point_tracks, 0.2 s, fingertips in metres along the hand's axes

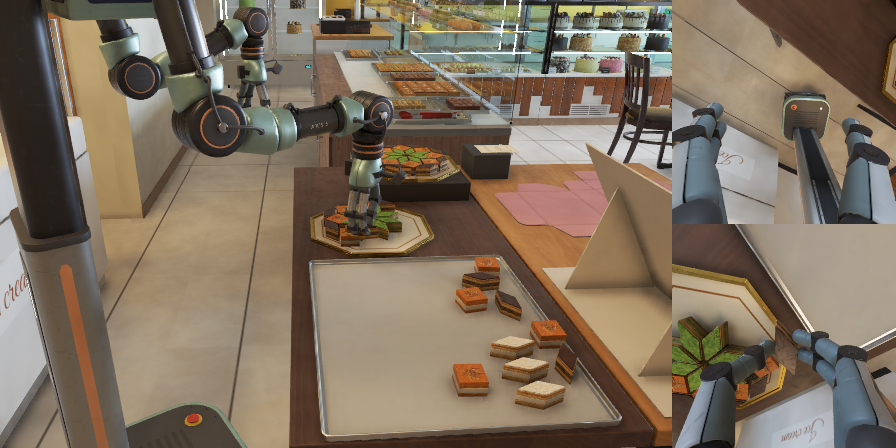R 60 1 1155, -1 91 41, -47 36 -81, 21, tips 0 -18 145, 12 18 146, -12 22 147. L -210 -282 1474, -1 91 41, 56 34 -75, 126, tips 0 75 145, 12 -74 147, -12 -74 147. Base. Camera 546, 1 -91 -41
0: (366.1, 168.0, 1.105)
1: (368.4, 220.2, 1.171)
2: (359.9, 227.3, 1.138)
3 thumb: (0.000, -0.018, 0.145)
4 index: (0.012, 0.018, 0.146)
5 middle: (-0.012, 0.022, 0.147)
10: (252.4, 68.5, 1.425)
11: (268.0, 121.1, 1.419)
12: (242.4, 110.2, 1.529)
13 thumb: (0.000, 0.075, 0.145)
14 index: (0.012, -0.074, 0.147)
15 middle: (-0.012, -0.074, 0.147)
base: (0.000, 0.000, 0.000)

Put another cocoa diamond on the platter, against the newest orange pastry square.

0: (362.7, 166.4, 1.121)
1: (364.3, 219.4, 1.180)
2: (357.5, 223.5, 1.160)
3 thumb: (0.000, -0.016, 0.144)
4 index: (0.012, 0.017, 0.146)
5 middle: (-0.012, 0.016, 0.146)
10: (252.4, 68.5, 1.425)
11: (268.1, 121.1, 1.419)
12: (242.5, 110.2, 1.529)
